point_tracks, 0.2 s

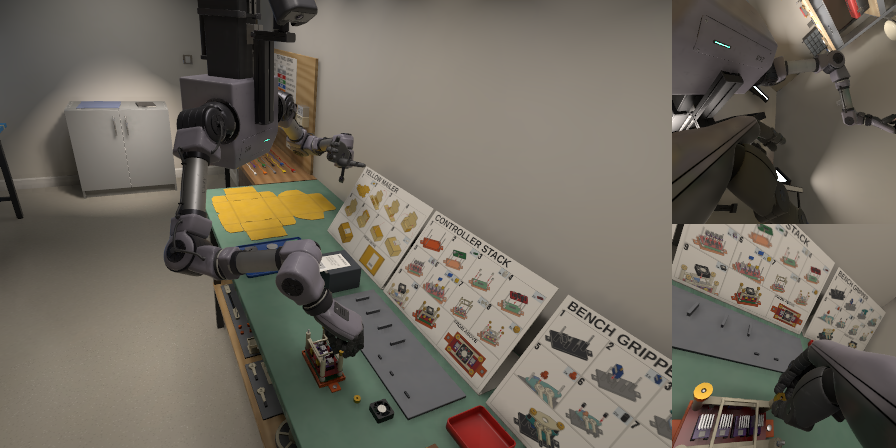R 12 280 878, -8 90 44, 100 8 1, 6, tips 15 36 124, 21 59 126, 5 57 125, -12 41 58, -27 38 54. L 42 -213 1296, 51 24 -82, 80 22 56, 96, tips 15 12 123, 26 -105 124, 5 -106 125, -16 -106 122, -40 -102 103. Base. Camera 727, 7 -89 -44
0: (345.6, 305.0, 0.826)
1: (334.7, 347.5, 0.878)
2: (346.4, 348.5, 0.879)
3: (0.015, 0.036, 0.124)
4: (0.021, 0.059, 0.126)
5: (0.005, 0.057, 0.125)
6: (-0.012, 0.041, 0.058)
7: (-0.027, 0.038, 0.054)
10: (329.6, 155.1, 1.395)
11: (361.0, 164.1, 1.328)
12: (333.7, 153.0, 1.264)
13: (0.015, 0.012, 0.123)
14: (0.026, -0.105, 0.124)
15: (0.005, -0.106, 0.125)
16: (-0.016, -0.106, 0.122)
17: (-0.040, -0.102, 0.103)
base: (0.000, 0.000, 0.000)

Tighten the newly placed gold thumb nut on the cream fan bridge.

0: (345.7, 304.8, 0.827)
1: (337.2, 345.9, 0.883)
2: (345.0, 349.5, 0.875)
3: (0.017, 0.051, 0.119)
4: (0.020, 0.049, 0.123)
5: (0.005, 0.049, 0.121)
6: (-0.011, 0.041, 0.056)
7: (-0.027, 0.038, 0.053)
10: (329.6, 155.1, 1.395)
11: (361.1, 164.1, 1.329)
12: (333.8, 153.0, 1.264)
